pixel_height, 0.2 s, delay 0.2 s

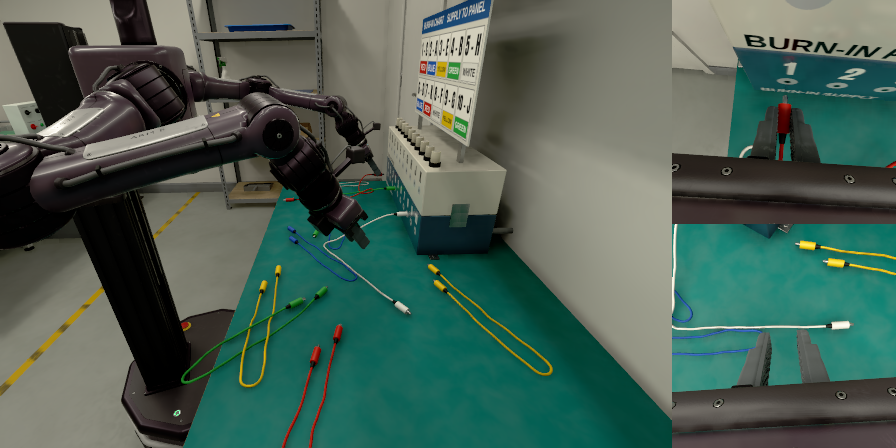R 34 310 538, 45 82 35, 61 0 -79, 24. L 148 389 1176, 55 84 0, 1 0 -100, 11. Base. Camera 449, -1 46 89, 100 2 0

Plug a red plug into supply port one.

R356237139 L381170062500500499489 B500500500
